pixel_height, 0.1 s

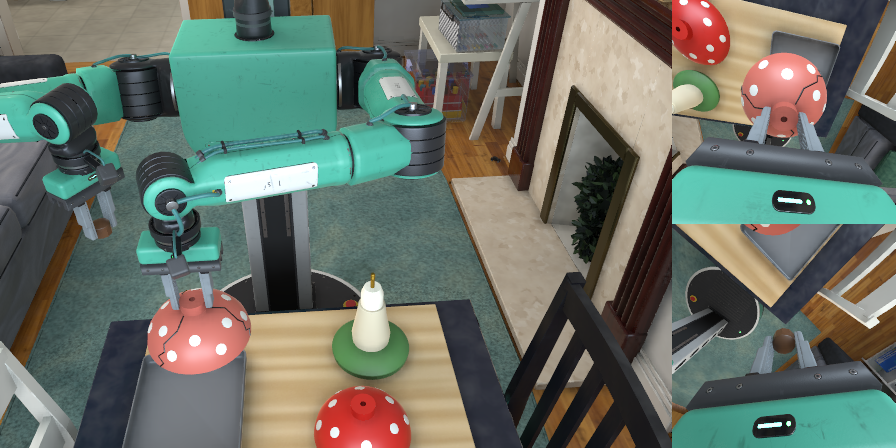R -402 614 801, 0 100 1, -55 1 -84, 31. L -227 650 660, 0 100 0, -100 0 -7, 39. Base. Camera 908, -1 61 79, 100 1 0

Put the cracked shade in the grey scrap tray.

R099224294500500500470 L174323218499500501490 B500500500
